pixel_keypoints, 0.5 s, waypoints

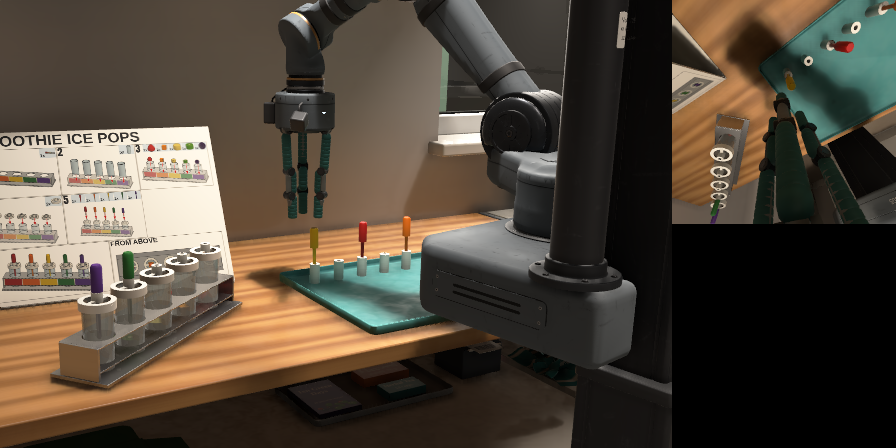R -54 -26 1424, -1 98 21, 78 -12 61, 34. Base. Camera 445, 2 -97 -23

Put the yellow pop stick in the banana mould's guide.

R480376521467480521492475520 B500500500
